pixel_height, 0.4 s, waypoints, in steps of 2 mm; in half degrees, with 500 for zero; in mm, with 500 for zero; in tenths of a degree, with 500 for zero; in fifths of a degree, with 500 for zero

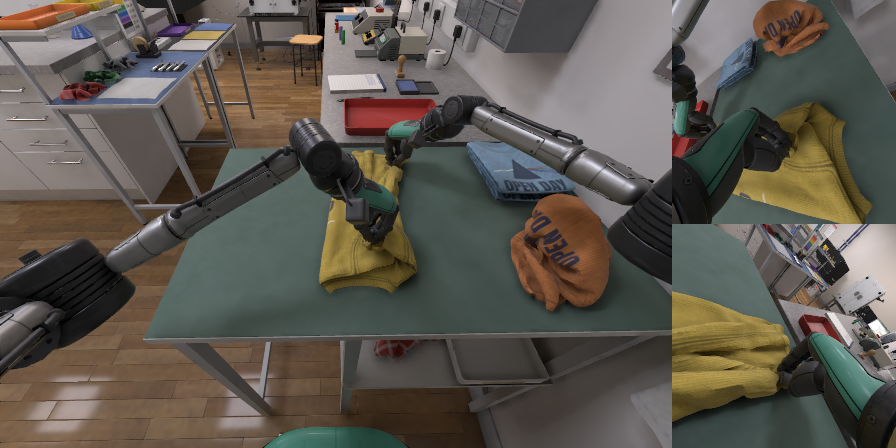R 147 400 579, -3 99 15, -65 -14 75, 0, tips 11 46 122, 17 56 126, 4 56 127, -13 49 122, -28 51 110. L 61 388 321, -8 100 -2, -93 -8 -36, 0, tips 16 -52 119, 21 -57 125, 4 -54 125, -12 -52 122, -27 -54 109. Base. Head 0 42. Camera 1325, 0 74 68, 100 0 0

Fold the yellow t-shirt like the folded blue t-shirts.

R393162462500500500527t504480503i504511500m500510498r500516500l500515500 L368237468500500500528t499526505i500490500m500487500r500485500l500486500 B500500500 E500501
